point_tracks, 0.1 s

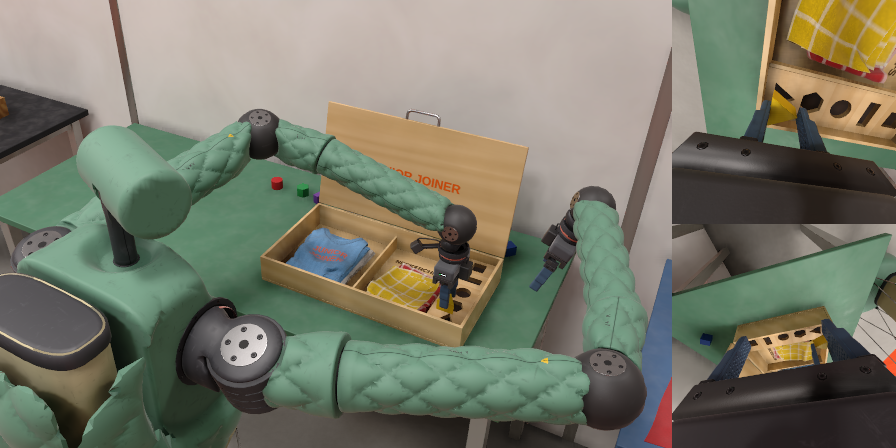R 467 108 1549, -29 68 67, -50 49 -72, 100. L 265 174 1622, 0 83 56, 49 -49 72, 37. Base. Camera 1172, 0 -83 -56
0: (569.6, 235.0, 1.469)
1: (549.1, 256.7, 1.592)
2: (534.3, 285.4, 1.506)
10: (451.8, 255.8, 1.554)
11: (451.4, 289.8, 1.642)
12: (442.4, 303.3, 1.602)
base: (0.000, 0.000, 0.000)

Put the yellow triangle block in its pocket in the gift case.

0: (569.6, 234.9, 1.469)
1: (549.1, 256.6, 1.592)
2: (534.3, 285.3, 1.507)
10: (451.8, 256.4, 1.555)
11: (451.2, 290.6, 1.642)
12: (442.6, 303.5, 1.603)
